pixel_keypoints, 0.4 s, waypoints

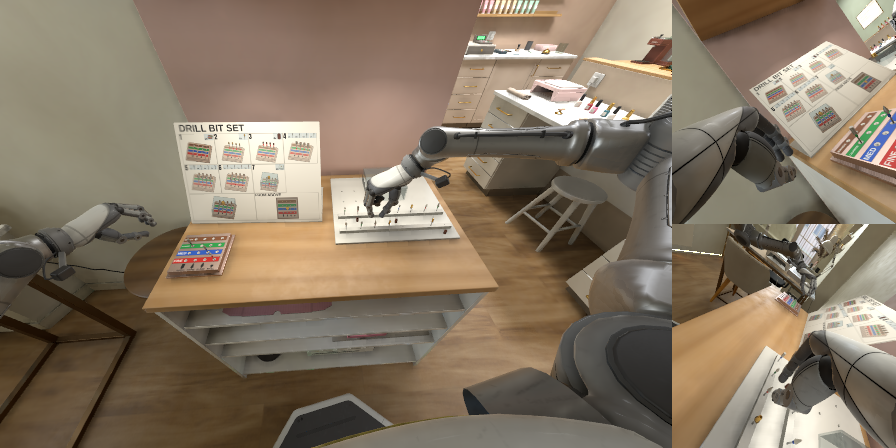R 120 -31 653, -7 71 71, -100 -1 -9, 4, tips 16 36 135, 17 66 136, 6 47 80, -11 44 71. L -518 11 611, 21 20 96, -30 95 -13, 15, tips 16 -35 134, 24 -66 136, 6 -66 135, -11 -67 131. Base. Head -14 45. Camera 517, 0 -71 -71

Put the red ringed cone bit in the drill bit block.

R547445525544494522533494521t500499500i500501500m500500500r500500499 L255490500309511501312497499t500501501i500500500m500500501r500499500 B500500500 E501500
